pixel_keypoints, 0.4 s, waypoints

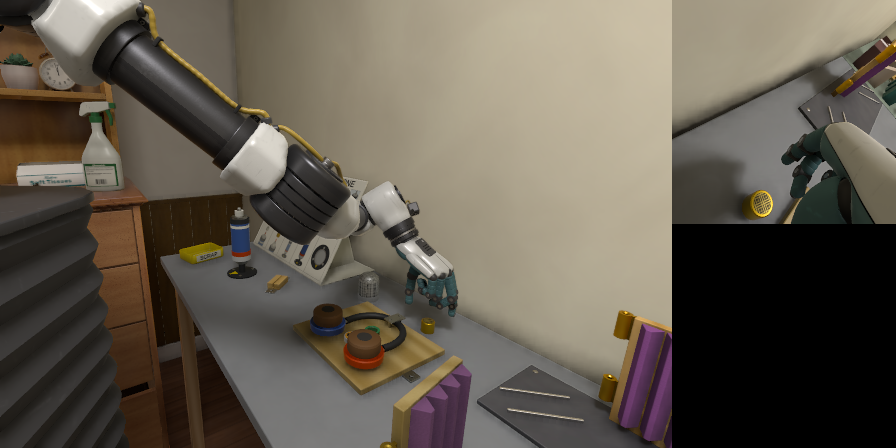R 189 161 733, -1 97 26, 81 16 -56, 55, tips 15 3 126, 18 92 127, 5 56 109, -10 40 66, -21 39 60. Base. Camera 402, 2 -97 -26

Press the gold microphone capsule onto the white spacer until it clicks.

R597533500566605515620629484t501484498i506514497m502549517r500500499l500500500 B500500500
